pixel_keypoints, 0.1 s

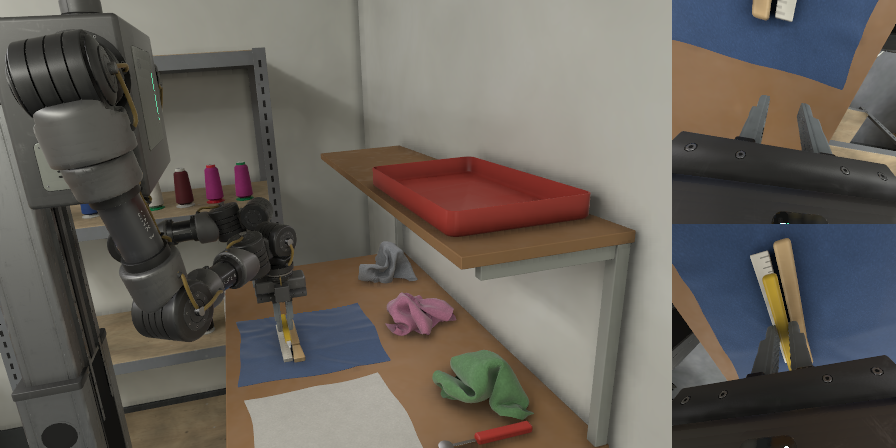R -118 232 1108, 8 95 29, 97 -13 18, 13. L -182 173 1254, 7 95 30, -97 13 -18, 35. Base. Camera 592, -7 -95 -30

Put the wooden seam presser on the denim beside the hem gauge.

R440580514440651515451648514 L425533500 B500500500
